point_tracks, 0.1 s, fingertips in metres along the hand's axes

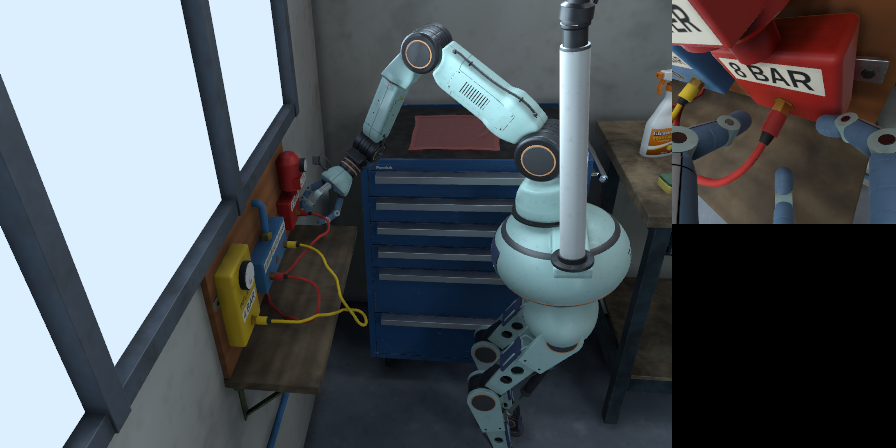R -72 -39 1645, -67 74 -5, 11 16 98, 65, tips 0 -41 147, 33 22 145, -36 21 147. Camera 1753, -7 -84 -53
0: (338.0, 178.4, 1.650)
1: (307.5, 206.7, 1.603)
2: (312.1, 212.1, 1.687)
3 thumb: (0.000, -0.041, 0.147)
4 index: (0.033, 0.022, 0.145)
5 middle: (-0.036, 0.021, 0.147)

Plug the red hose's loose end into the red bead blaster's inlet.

0: (341.3, 172.5, 1.651)
1: (310.7, 199.9, 1.591)
2: (316.0, 207.3, 1.699)
3 thumb: (0.000, -0.042, 0.147)
4 index: (0.069, 0.033, 0.143)
5 middle: (-0.036, 0.020, 0.147)
